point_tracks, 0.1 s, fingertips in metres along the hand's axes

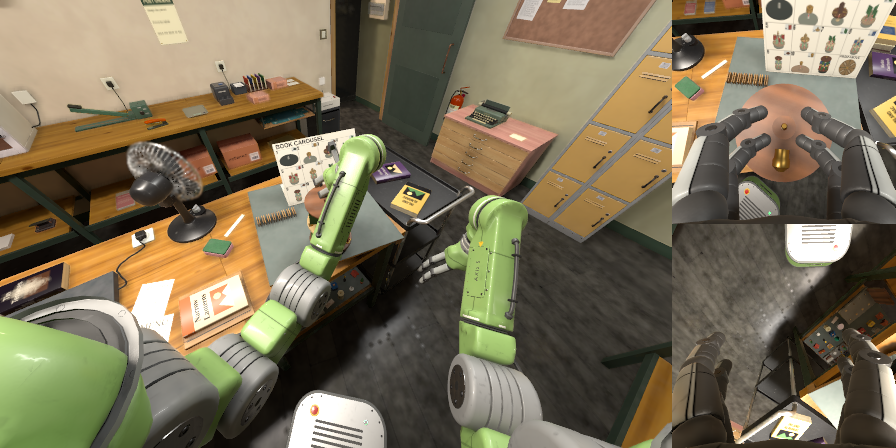R 319 155 633, 0 67 74, -98 -13 12, 126, tips 18 -74 147, 18 74 147, -18 74 147, -18 -74 147. L -17 -115 696, -29 9 95, 90 -33 30, 36, tips 18 26 147, 18 -26 147, -18 -23 146, -18 23 146. Base. Head 10 48. Camera 792, 0 -67 -75
0: (466.6, 253.8, 0.543)
1: (475.4, 281.9, 0.624)
2: (421.4, 273.8, 0.641)
3 thumb: (0.018, -0.074, 0.147)
4 index: (0.018, 0.074, 0.147)
5 middle: (-0.018, 0.074, 0.147)
6 ring: (-0.018, -0.074, 0.147)
10: (341.6, 174.6, 0.582)
11: (337.6, 183.6, 0.705)
12: (321.2, 188.7, 0.688)
13 thumb: (0.018, 0.026, 0.147)
14 index: (0.018, -0.026, 0.147)
15 middle: (-0.018, -0.023, 0.146)
16 ring: (-0.018, 0.023, 0.146)
base: (0.000, 0.000, 0.000)
head: (0.174, 0.839)

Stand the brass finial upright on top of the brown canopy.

0: (466.6, 253.8, 0.543)
1: (475.3, 281.9, 0.624)
2: (421.3, 273.7, 0.641)
10: (338.8, 167.5, 0.581)
11: (338.0, 183.9, 0.702)
12: (321.4, 188.9, 0.686)
13 thumb: (0.018, 0.027, 0.146)
15 middle: (-0.018, -0.025, 0.147)
16 ring: (-0.018, 0.025, 0.147)
